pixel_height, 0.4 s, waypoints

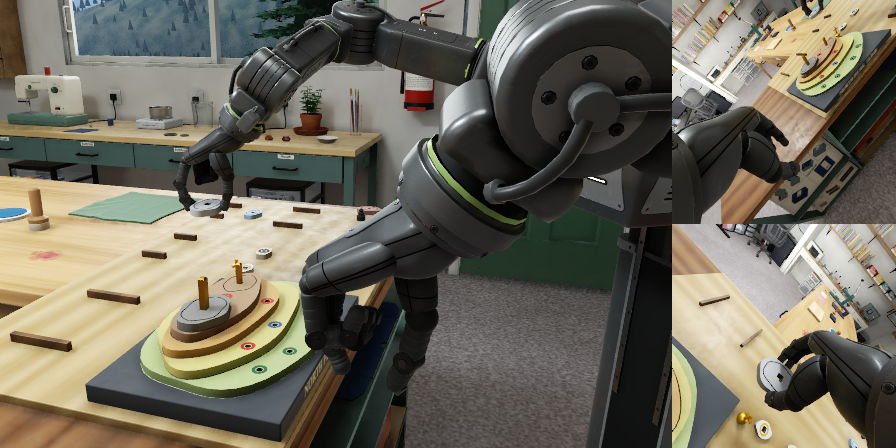R -190 213 787, 0 100 0, -99 0 16, 39, tips 12 13 104, 20 64 106, 5 64 105, -8 34 52, -18 34 47. L 22 184 298, 0 100 0, 87 0 -49, 14, tips 12 -21 104, 13 -58 106, 6 -37 62, -8 -34 55, -18 -33 50. Base. Camera 366, 0 30 96, 100 -1 0

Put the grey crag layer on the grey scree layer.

R200239155499501500486t501505500i500497500m500498500r500500501l500500500 L368365182500500500499t500500500i500500500m500500499r500500500l500500500 B500500500
